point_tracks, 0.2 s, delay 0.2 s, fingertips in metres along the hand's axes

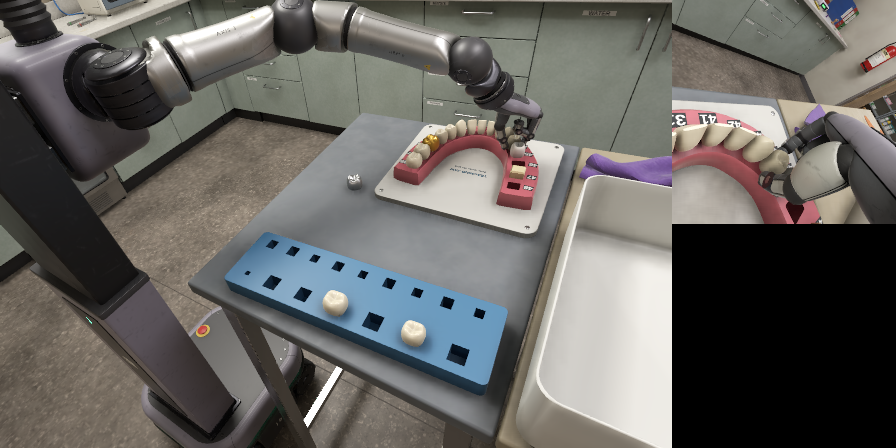R 334 -152 734, 17 72 67, 98 -16 -9, 10, tips 13 24 104, 13 55 105, 6 38 53, -9 36 47. Base. Camera 477, -13 -73 -67
0: (522.8, 79.7, 0.653)
1: (505.1, 143.0, 0.735)
2: (521.5, 140.2, 0.732)
3 thumb: (0.013, 0.024, 0.104)
4 index: (0.013, 0.055, 0.105)
5 middle: (0.006, 0.038, 0.053)
6 ring: (-0.009, 0.036, 0.047)
base: (0.000, 0.000, 0.000)

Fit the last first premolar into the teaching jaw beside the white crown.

0: (524.7, 67.1, 0.639)
1: (502.7, 133.8, 0.721)
2: (526.9, 129.5, 0.717)
3 thumb: (0.013, 0.012, 0.104)
4 index: (0.013, 0.067, 0.105)
5 middle: (0.006, 0.037, 0.057)
6 ring: (-0.009, 0.035, 0.051)
